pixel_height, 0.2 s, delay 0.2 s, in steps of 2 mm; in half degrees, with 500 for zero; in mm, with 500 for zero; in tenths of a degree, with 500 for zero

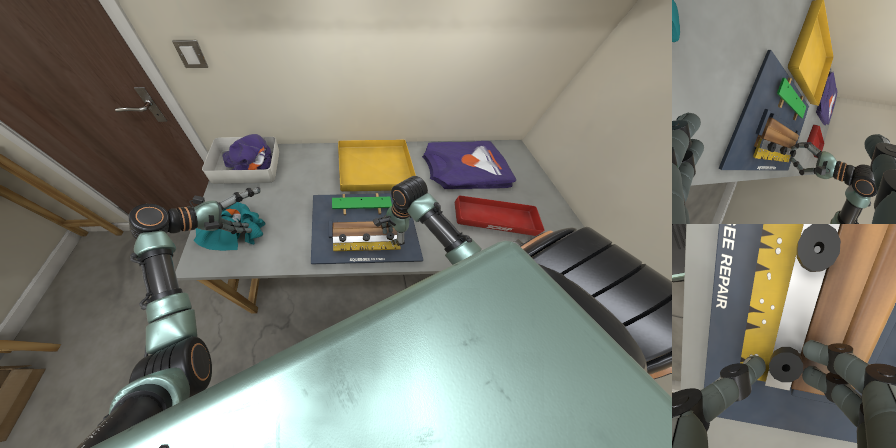R 195 693 388, 0 100 0, -31 0 95, 29, tips 0 -24 145, 12 23 147, -12 23 146. L -256 545 389, 70 50 51, 41 -86 30, 126, tips 0 75 145, 12 -74 147, -12 -74 147. Base. Camera 1554, 0 85 53, 100 0 0

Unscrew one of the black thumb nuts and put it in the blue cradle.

R389235430501608500501t500500500i500500500m500500500 L249210504500500500500 B500500500
